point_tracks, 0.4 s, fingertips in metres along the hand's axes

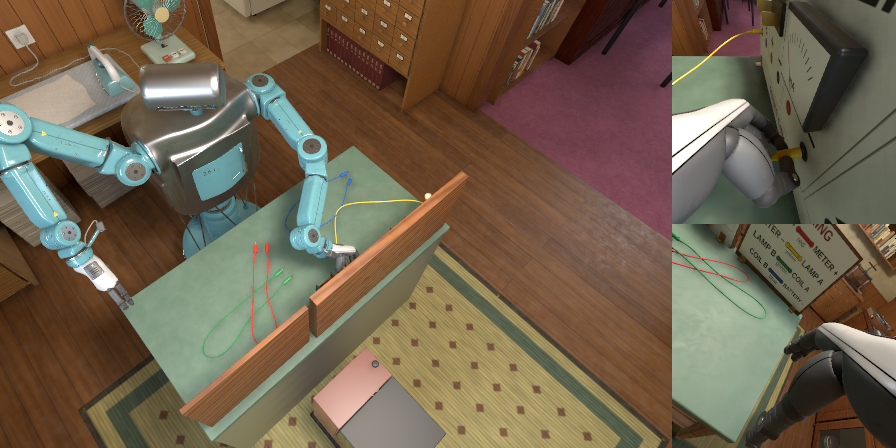R -624 187 1186, -4 52 86, 69 64 -35, 96, tips 15 -12 123, 21 106 124, 4 106 125. L 56 164 1297, 34 89 31, -65 46 -61, 1, tips 17 -35 106, 18 -56 109, 7 -45 63. Base. Camera 1294, 4 -51 -86
0: (98.5, 270.7, 1.084)
1: (107.2, 274.4, 1.207)
2: (127.6, 302.4, 1.166)
3 thumb: (0.015, -0.012, 0.123)
4 index: (0.021, 0.106, 0.124)
5 middle: (0.004, 0.106, 0.125)
10: (340.1, 241.7, 1.261)
11: (350.9, 277.0, 1.291)
12: (355.1, 273.4, 1.304)
13 thumb: (0.017, -0.035, 0.106)
14 index: (0.018, -0.056, 0.109)
15 middle: (0.007, -0.045, 0.063)
base: (0.000, 0.000, 0.000)

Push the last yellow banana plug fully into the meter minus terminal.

0: (98.7, 271.0, 1.084)
1: (107.4, 274.6, 1.207)
2: (127.7, 302.7, 1.166)
10: (341.8, 245.4, 1.252)
11: (353.8, 280.0, 1.286)
12: (357.5, 276.3, 1.298)
13 thumb: (0.021, -0.054, 0.094)
14 index: (0.023, -0.037, 0.095)
15 middle: (0.007, -0.045, 0.062)
